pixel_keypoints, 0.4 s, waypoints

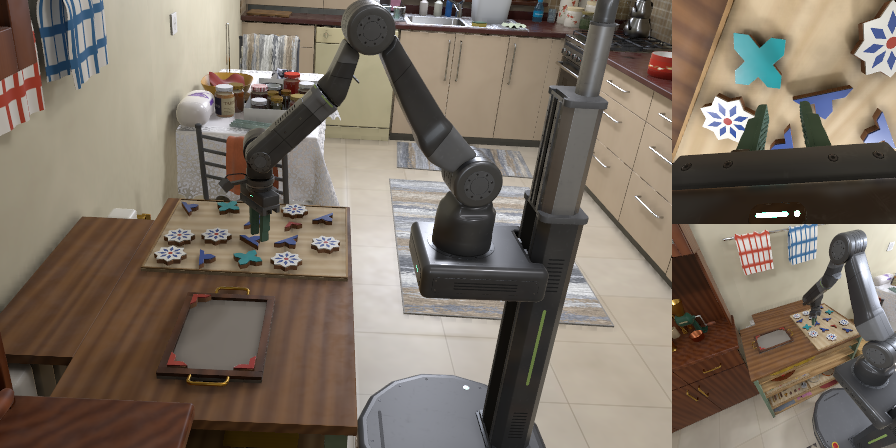R -189 22 1569, -5 90 44, -60 -38 71, 34. Base. Camera 787, 5 -90 -44

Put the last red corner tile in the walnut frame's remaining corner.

R451423574456492573446480572 B500500500
